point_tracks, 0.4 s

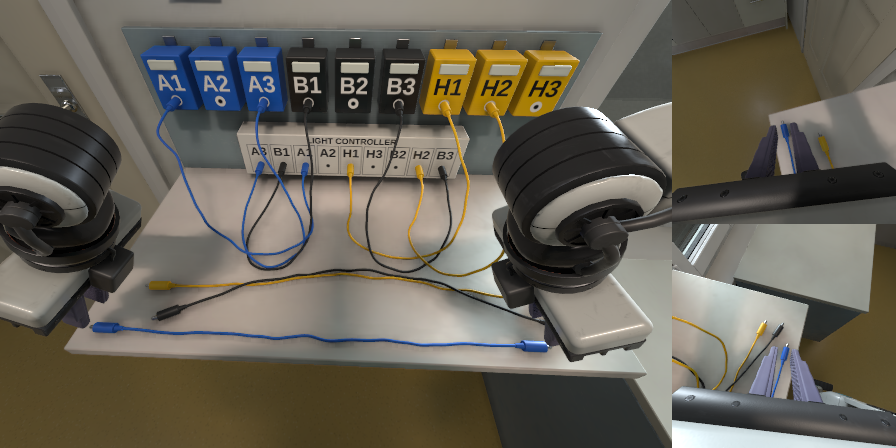R 252 117 344, 47 55 69, 9 75 -66, 23. L -311 102 363, -50 53 68, 16 -72 68, 23. Base. Camera 407, 0 -69 -73
0: (552.8, 279.3, 0.261)
1: (538.2, 304.8, 0.358)
2: (559.0, 339.9, 0.330)
10: (74.8, 262.3, 0.281)
11: (97.8, 289.9, 0.378)
12: (72.3, 321.0, 0.349)
base: (0.000, 0.000, 0.000)

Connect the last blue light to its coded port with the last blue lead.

0: (541.5, 284.3, 0.283)
1: (538.8, 313.7, 0.373)
2: (555.7, 347.7, 0.343)
10: (82.4, 265.4, 0.296)
11: (98.6, 295.5, 0.389)
12: (77.5, 326.5, 0.359)
